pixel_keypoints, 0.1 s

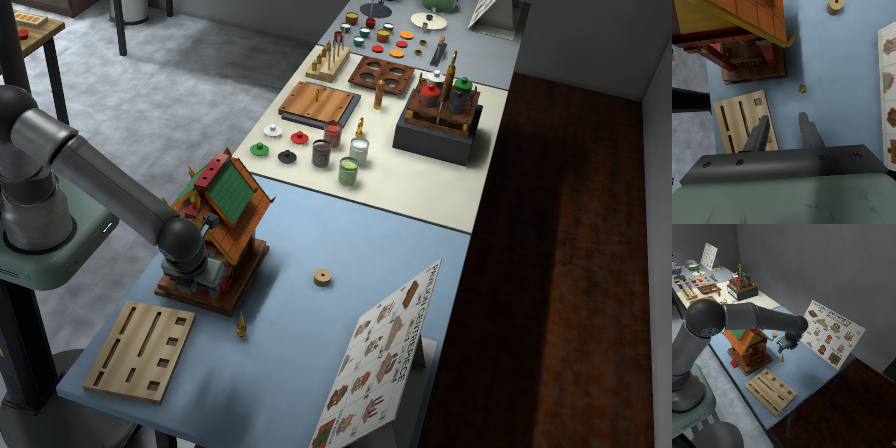R -271 130 1430, 2 46 89, 95 28 -16, 42. Base. Camera 2149, 10 -74 -66

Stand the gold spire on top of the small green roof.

R372572530369597528397610528
